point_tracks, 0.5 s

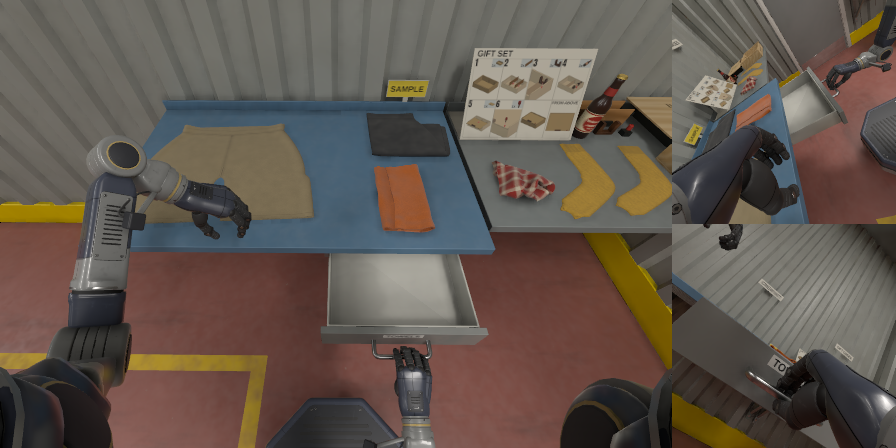R 157 326 726, 1 -33 95, 0 -95 -33, 1, tips 15 34 124, 22 50 125, 5 50 124, -12 52 121, -28 53 108. L -236 19 631, 0 61 79, -98 14 -11, 37, tips 15 -21 124, 21 -72 125, 4 -73 125, -12 -73 122, -27 -75 110. Base. Head 0 53. Camera 1508, 0 -61 -80
0: (408.8, 395.4, 0.613)
1: (397.4, 356.1, 0.729)
2: (398.0, 349.5, 0.723)
3: (0.015, 0.034, 0.124)
4: (0.022, 0.050, 0.125)
5: (0.005, 0.050, 0.124)
6: (-0.012, 0.052, 0.121)
7: (-0.028, 0.053, 0.108)
10: (207.4, 194.1, 0.536)
11: (213.4, 233.8, 0.628)
12: (239.9, 230.0, 0.634)
13: (0.015, -0.021, 0.124)
14: (0.021, -0.072, 0.125)
15: (0.004, -0.073, 0.125)
16: (-0.012, -0.073, 0.122)
17: (-0.027, -0.075, 0.110)
base: (0.000, 0.000, 0.000)
head: (0.001, 0.918)

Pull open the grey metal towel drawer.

0: (408.6, 396.2, 0.611)
1: (396.8, 362.4, 0.734)
2: (398.4, 344.7, 0.716)
3: (0.015, 0.016, 0.124)
4: (0.023, 0.071, 0.125)
5: (0.004, 0.068, 0.125)
6: (-0.012, 0.069, 0.121)
7: (-0.028, 0.073, 0.109)
10: (207.1, 194.3, 0.536)
11: (213.2, 233.9, 0.628)
12: (239.6, 230.1, 0.634)
14: (0.021, -0.073, 0.125)
16: (-0.012, -0.072, 0.122)
head: (0.002, 0.917)
